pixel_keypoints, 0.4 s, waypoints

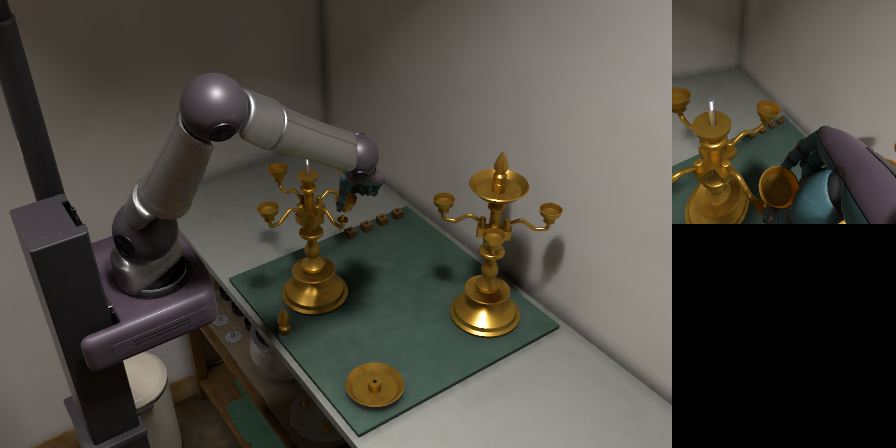R 23 -54 1623, -27 67 69, 46 -54 71, 25, tips 15 18 125, 15 73 125, 6 45 65, -10 42 58, -22 41 52. Base. Camera 1258, -3 -81 -59

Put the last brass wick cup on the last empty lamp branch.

R525409500503474504509463497t501508499i501492499m500500500r500500500l500500500 B500500500
